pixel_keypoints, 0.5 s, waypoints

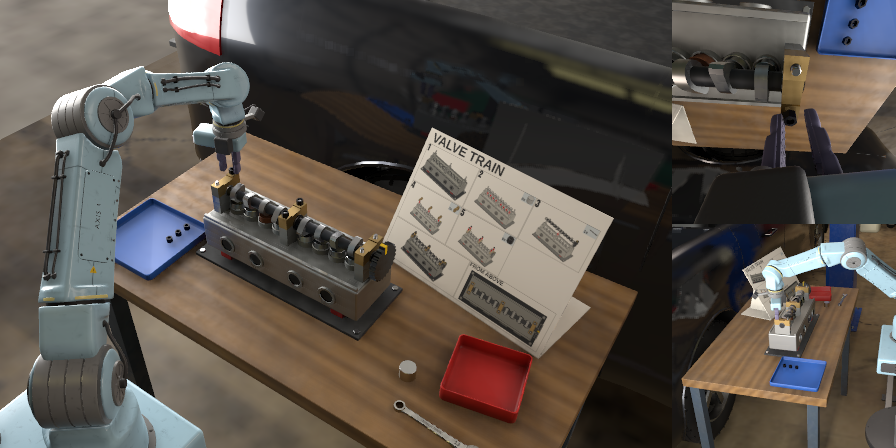R -218 -122 1450, 1 77 64, -95 -20 25, 21. Base. Camera 1030, 0 -77 -64

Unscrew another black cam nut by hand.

R392341500403415502394412498 B500500500
